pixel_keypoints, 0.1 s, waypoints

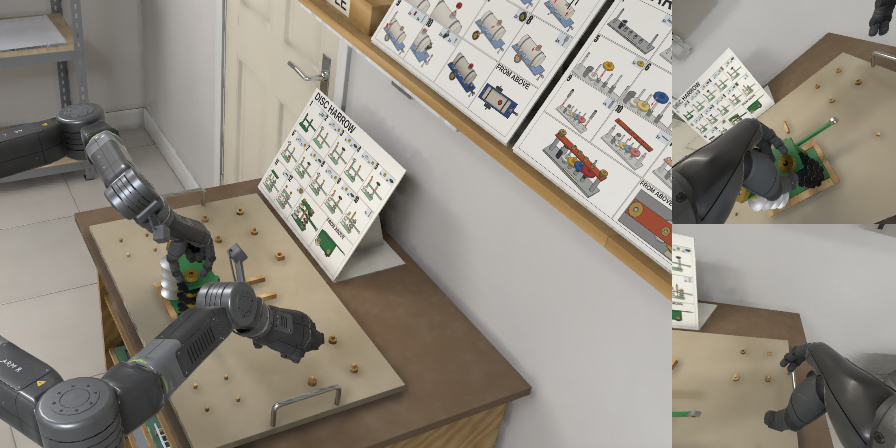R -92 207 1447, -14 50 85, 99 0 16, 69, tips 15 5 124, 24 89 125, 6 89 125, -10 41 66, -21 39 60. L -277 95 1594, -9 83 55, -87 20 -44, 18, tips 15 -24 124, 16 -70 126, 7 -43 73, -10 -41 62, -21 -39 58. Base. Camera 1157, 9 -82 -56

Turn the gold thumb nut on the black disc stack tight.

R453633500420676500473674500t500500500m500500500r500500499l500500499 L356496500349577499362568501t500498500i500503500m500500500r500500502l500500500 B500500500
